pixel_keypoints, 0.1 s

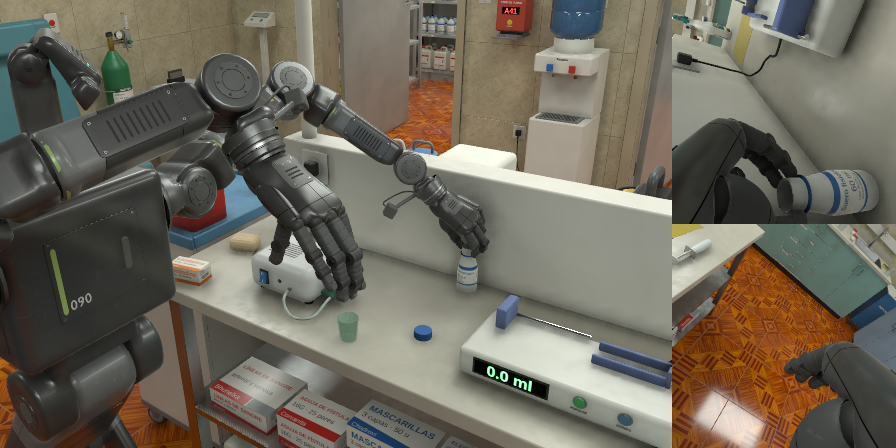R -25 52 745, 3 91 42, 80 23 -55, 96, tips 15 -12 123, 21 106 124, 4 106 125, -13 107 122, -28 104 102. L 291 51 1408, 40 66 64, -64 -31 71, 27, tips 15 -26 124, 23 -68 125, 6 -68 125, -10 -40 67, -21 -39 60. Camera 750, -3 -91 -42

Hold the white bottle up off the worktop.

R473420500440546500518585500 L615478500623529498638537502t500499500i500502500m500504500r500500500l500500500
